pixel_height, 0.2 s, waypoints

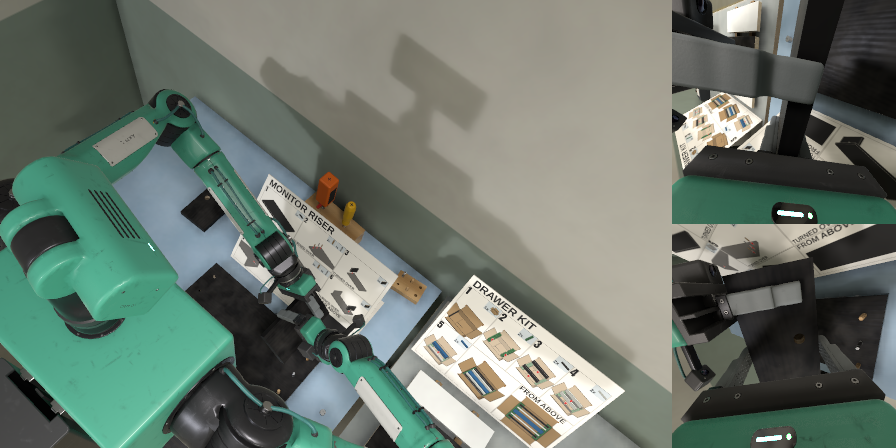R 67 1206 385, -54 71 45, 55 70 -45, 94. L 119 1224 435, 55 70 -45, -54 71 45, 16. Base. Camera 1378, 12 86 49, 99 -14 0

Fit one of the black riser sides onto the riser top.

R293328172500500501490 L314312153500500500484 B500500500
